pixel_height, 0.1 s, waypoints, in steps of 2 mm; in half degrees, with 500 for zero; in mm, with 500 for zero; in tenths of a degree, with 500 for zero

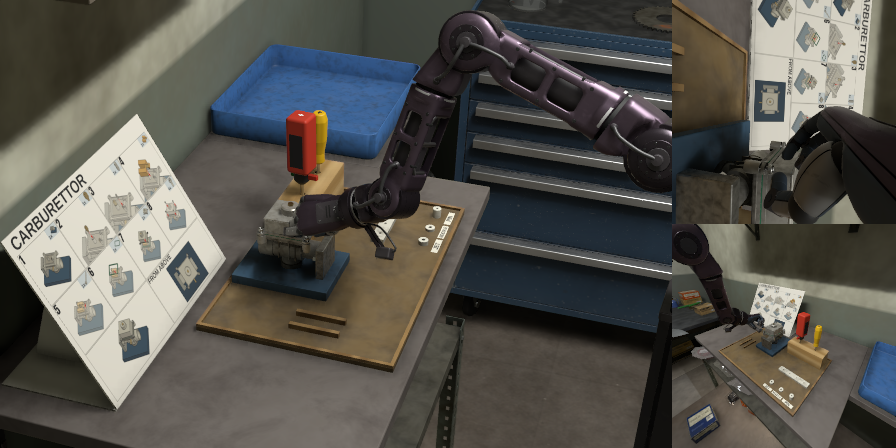R -36 982 1554, -24 70 68, -97 -10 -23, 7, tips 14 25 90, 15 53 92, 6 36 62, -8 34 55, -18 33 50. Base. Camera 2002, 1 53 85, 100 -1 0

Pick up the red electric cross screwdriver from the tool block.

R306233511499500499499t500500500i500500500m500500500r500500500l500500500 B500500500
